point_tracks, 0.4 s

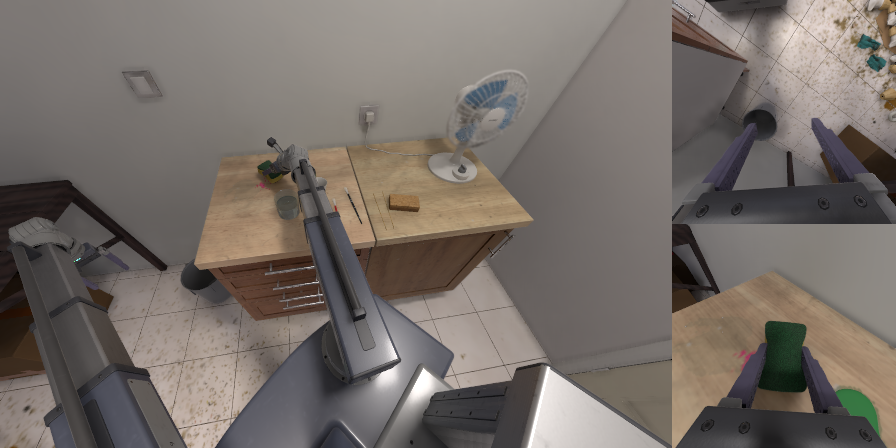R -274 -226 957, -60 1 80, 64 -60 48, 47. L -742 171 752, 0 63 78, -65 59 -48, 80. Camera 1524, 0 -63 -78
0: (281.3, 162.5, 0.862)
1: (263.1, 172.7, 0.941)
2: (275.5, 164.9, 0.974)
10: (76.5, 256.3, 0.659)
11: (91.0, 286.1, 0.729)
12: (125.2, 264.8, 0.776)

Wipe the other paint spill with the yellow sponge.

0: (304.3, 160.6, 0.869)
1: (285.9, 169.1, 0.956)
2: (298.4, 162.5, 0.984)
10: (76.4, 256.3, 0.659)
11: (90.9, 286.1, 0.728)
12: (125.1, 264.8, 0.776)
